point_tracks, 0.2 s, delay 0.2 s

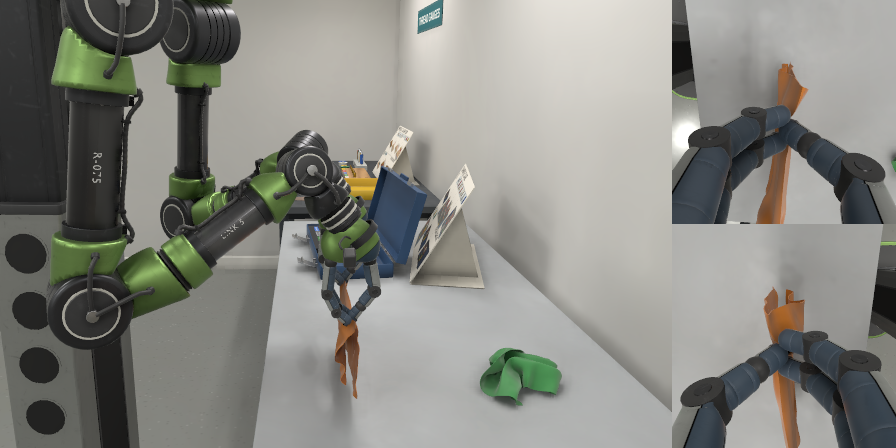R 21 140 940, -1 97 24, -100 0 -6, 0, tips 0 -6 145, 12 5 147, -12 1 146. L 11 95 1116, 0 97 24, 100 -1 6, 0, tips 0 5 145, 12 -4 147, -12 -4 146. Base. Camera 1351, 1 -97 -24
0: (349.3, 238.4, 0.911)
1: (354.4, 311.6, 0.940)
2: (341.8, 311.7, 0.939)
3: (0.000, -0.006, 0.145)
4: (0.012, 0.005, 0.147)
5: (-0.012, 0.001, 0.146)
10: (341.3, 211.5, 1.087)
11: (346.2, 273.8, 1.116)
12: (335.5, 274.0, 1.115)
13: (0.000, 0.005, 0.145)
14: (0.012, -0.004, 0.147)
15: (-0.012, -0.004, 0.146)
base: (0.000, 0.000, 0.000)

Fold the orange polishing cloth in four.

0: (352.1, 234.3, 0.909)
1: (357.1, 307.8, 0.939)
2: (344.4, 307.9, 0.938)
3: (0.000, 0.015, 0.134)
4: (0.012, -0.013, 0.138)
5: (-0.012, -0.014, 0.138)
10: (343.6, 208.6, 1.086)
11: (348.5, 271.1, 1.116)
12: (337.8, 271.2, 1.115)
13: (0.000, -0.017, 0.133)
14: (0.012, 0.014, 0.138)
15: (-0.012, 0.012, 0.138)
